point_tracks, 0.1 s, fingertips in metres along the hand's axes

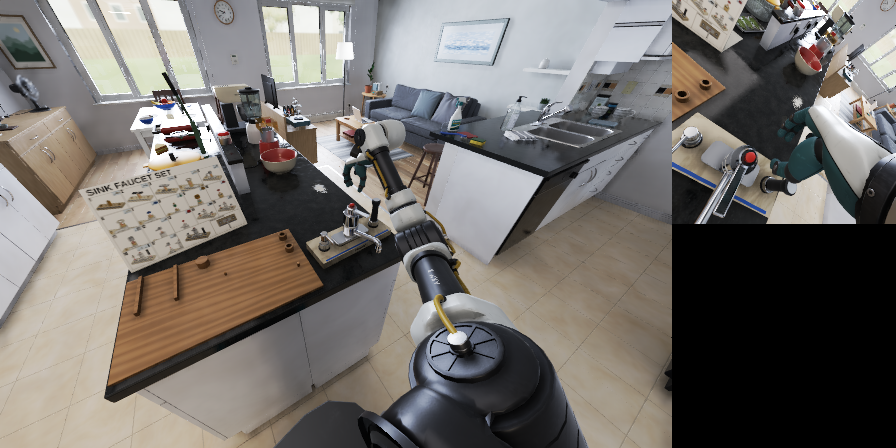R 65 -134 784, 0 78 63, -61 -49 61, 37, tips 15 21 124, 24 72 125, 7 73 125, -10 40 66, -21 39 59. Base. Head -42 38. Camera 624, 0 -78 -63
0: (355.6, 151.2, 0.709)
1: (359.1, 188.1, 0.767)
2: (348.4, 181.8, 0.801)
3 thumb: (0.015, 0.021, 0.124)
4 index: (0.024, 0.072, 0.125)
5 middle: (0.007, 0.073, 0.125)
6 ring: (-0.010, 0.040, 0.066)
7 little: (-0.021, 0.039, 0.059)
base: (0.000, 0.000, 0.000)
head: (-0.733, 0.671)

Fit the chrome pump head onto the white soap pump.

0: (356.8, 150.1, 0.710)
1: (360.3, 186.8, 0.769)
2: (349.2, 180.6, 0.802)
4 index: (0.024, 0.073, 0.125)
6 ring: (-0.010, 0.040, 0.065)
7 little: (-0.022, 0.039, 0.059)
